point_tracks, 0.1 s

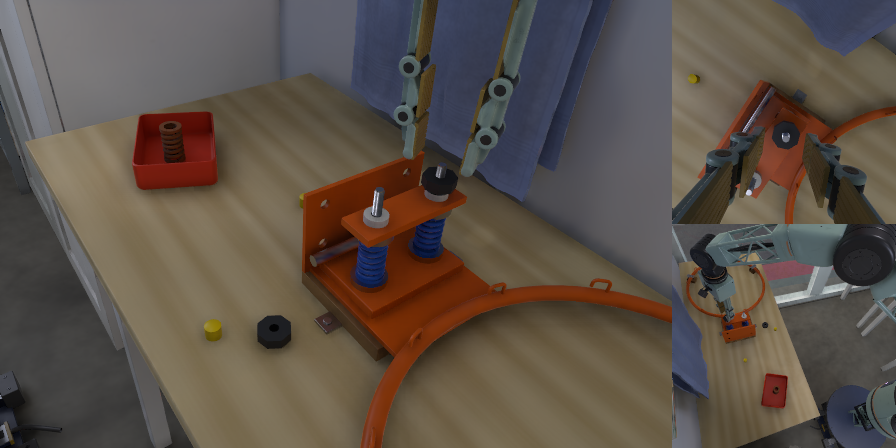R 110 -85 558, -6 78 62, 88 33 -33, 48. Camera 465, 5 -78 -62
0: (468.5, 18.3, 0.484)
1: (412.6, 129.6, 0.569)
2: (476.7, 148.3, 0.547)

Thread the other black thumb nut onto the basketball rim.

0: (447.4, 2.7, 0.461)
1: (390.1, 125.0, 0.540)
2: (460.2, 136.1, 0.530)
